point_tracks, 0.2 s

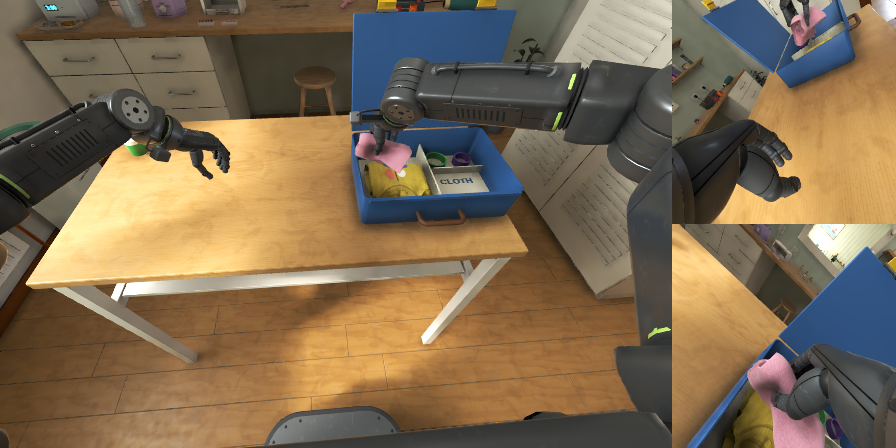R 90 -165 617, 0 62 79, -7 -79 62, 6, tips 13 32 103, 17 51 105, 4 50 104, -11 47 103, -23 47 92. L -273 -121 640, 1 62 79, -73 54 -42, 22, tips 12 -22 105, 18 -56 106, 3 -56 105, -11 -57 102, -23 -59 92. Base. Camera 539, 0 -62 -79
0: (383.4, 94.7, 0.522)
1: (376.8, 151.6, 0.609)
2: (375.0, 144.3, 0.625)
3: (0.013, 0.032, 0.103)
4: (0.017, 0.051, 0.105)
5: (0.004, 0.050, 0.104)
6: (-0.011, 0.047, 0.103)
7: (-0.023, 0.047, 0.092)
10: (194.5, 123.0, 0.546)
11: (207.1, 174.4, 0.631)
12: (223.7, 166.0, 0.649)
13: (0.012, -0.022, 0.105)
14: (0.018, -0.056, 0.106)
15: (0.003, -0.056, 0.105)
16: (-0.011, -0.057, 0.102)
17: (-0.023, -0.059, 0.092)
base: (0.000, 0.000, 0.000)

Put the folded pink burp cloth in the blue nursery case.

0: (405.1, 93.7, 0.526)
1: (395.4, 149.6, 0.615)
2: (393.6, 144.0, 0.627)
3: (0.014, 0.040, 0.100)
4: (0.017, 0.044, 0.103)
5: (0.004, 0.049, 0.104)
6: (-0.011, 0.046, 0.102)
7: (-0.023, 0.048, 0.092)
10: (194.6, 123.0, 0.546)
11: (207.2, 174.4, 0.631)
12: (223.7, 166.0, 0.649)
14: (0.018, -0.055, 0.106)
17: (-0.023, -0.058, 0.092)
